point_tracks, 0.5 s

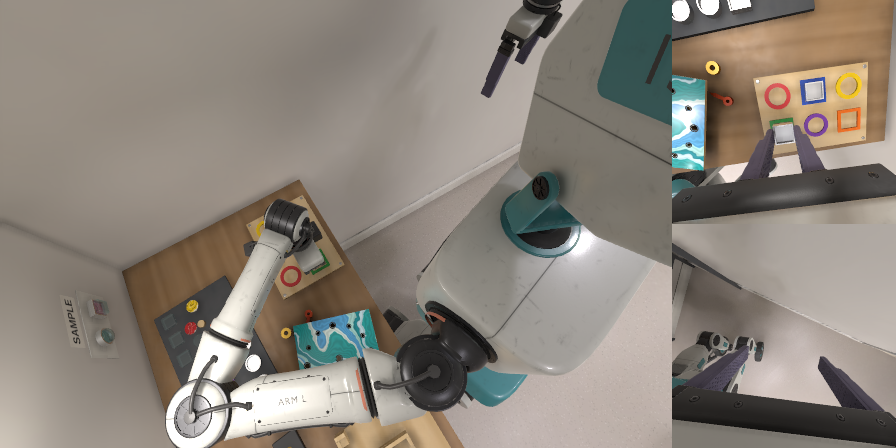R 399 -354 788, 6 39 92, 70 -68 24, 128. L -64 80 807, 7 33 94, -50 -80 32, 35. Base. Camera 835, -6 -39 -92
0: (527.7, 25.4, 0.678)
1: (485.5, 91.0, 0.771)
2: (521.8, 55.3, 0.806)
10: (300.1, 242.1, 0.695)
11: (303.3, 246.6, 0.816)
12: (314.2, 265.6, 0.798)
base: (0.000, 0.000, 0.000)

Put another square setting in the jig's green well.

0: (527.7, 25.4, 0.678)
1: (485.5, 91.1, 0.771)
2: (521.7, 55.4, 0.806)
10: (305.5, 243.4, 0.709)
11: (309.2, 248.8, 0.829)
12: (318.1, 264.5, 0.815)
